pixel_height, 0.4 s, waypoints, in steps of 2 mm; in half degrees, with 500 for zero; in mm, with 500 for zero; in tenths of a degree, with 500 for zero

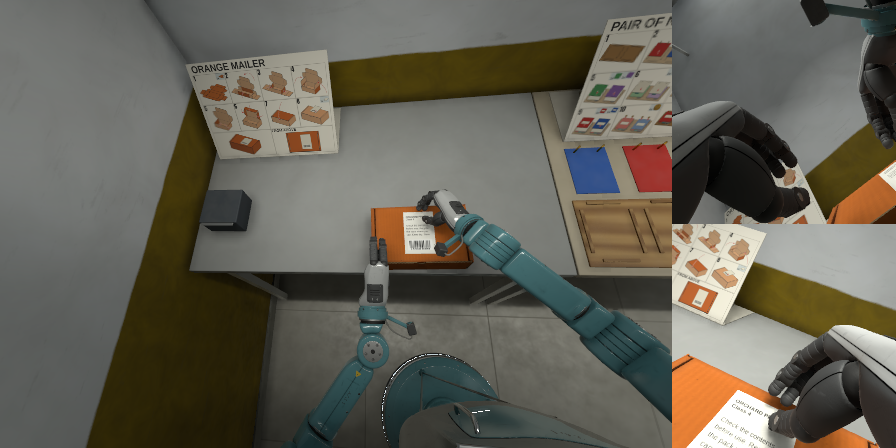R 114 729 322, -46 86 21, 0 -24 97, 12, tips 6 33 124, 21 60 126, 4 60 125. L -1 694 220, 4 47 88, -2 89 -46, 22, tips 15 -28 124, 21 -66 125, 4 -66 125. Base. Camera 1648, -14 91 38, 99 15 0

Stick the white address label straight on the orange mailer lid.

R422234458491498501512t508494501i500506500m500506500 L342235487499498501500t500500500i500500499m500500500 B500501500
